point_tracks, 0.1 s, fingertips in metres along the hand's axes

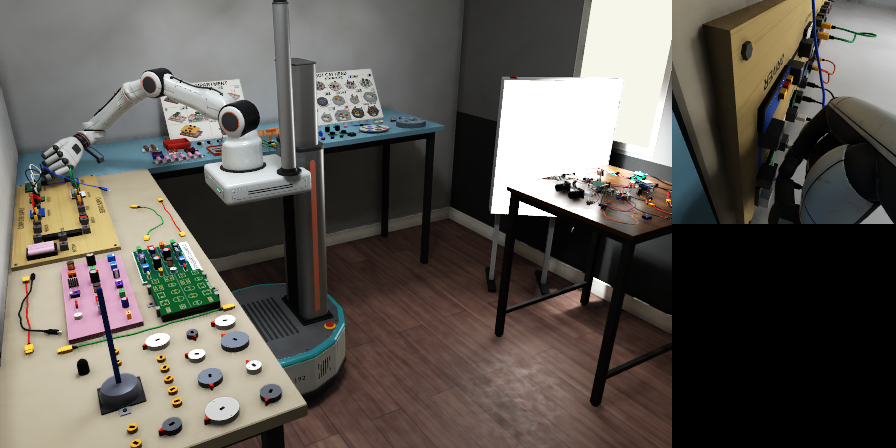R -1123 -177 2072, -79 58 -21, 45 32 -83, 0, tips 22 54 155, 26 78 158, 9 64 89, -15 62 79, -31 59 72. Base. Camera 1516, -2 -92 -39
0: (68.6, 159.0, 2.097)
1: (40.7, 175.9, 2.081)
2: (40.7, 177.2, 2.064)
3 thumb: (0.022, 0.054, 0.155)
4 index: (0.026, 0.078, 0.158)
5 middle: (0.009, 0.064, 0.089)
6 ring: (-0.015, 0.062, 0.079)
7 little: (-0.031, 0.059, 0.072)
base: (0.000, 0.000, 0.000)

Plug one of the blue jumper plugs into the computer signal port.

0: (69.0, 159.9, 2.098)
1: (41.2, 176.8, 2.082)
2: (41.1, 178.1, 2.065)
3 thumb: (0.027, 0.072, 0.145)
4 index: (0.030, 0.060, 0.146)
5 middle: (0.009, 0.064, 0.088)
6 ring: (-0.015, 0.062, 0.078)
